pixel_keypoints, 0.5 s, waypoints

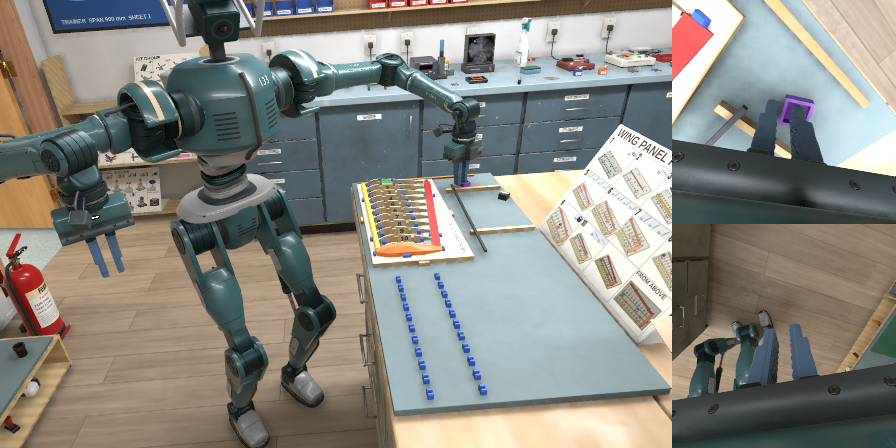R -389 74 815, 7 87 49, -84 32 -45, 14. L 373 -134 1411, 6 87 49, 84 -30 44, 15. Base. Camera 637, -6 -87 -49

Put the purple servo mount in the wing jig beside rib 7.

R254470500 L625376501625432499620435503 B500500500
